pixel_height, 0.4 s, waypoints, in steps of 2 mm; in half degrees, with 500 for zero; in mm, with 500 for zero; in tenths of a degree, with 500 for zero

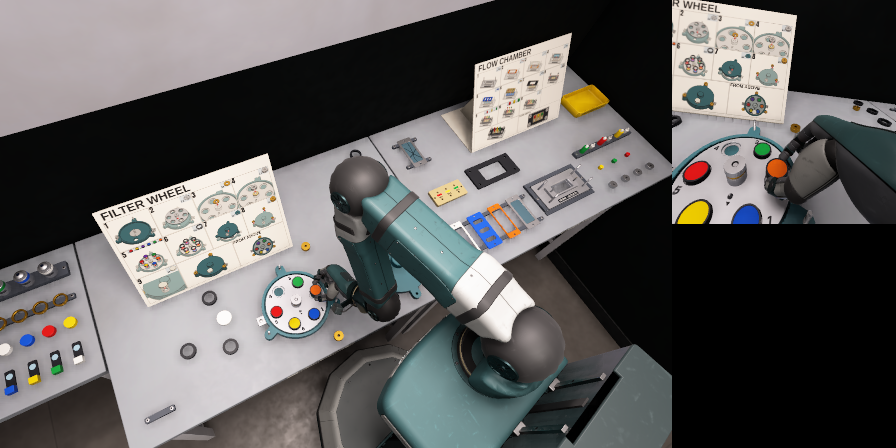R 43 1041 362, -53 84 -10, -18 0 98, 16, tips 16 26 124, 15 69 125, 7 45 66. Base. Camera 1943, 8 88 47, 100 -9 0

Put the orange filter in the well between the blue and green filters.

R316290444500501500484t500504499i501495498m500500500 B500500500
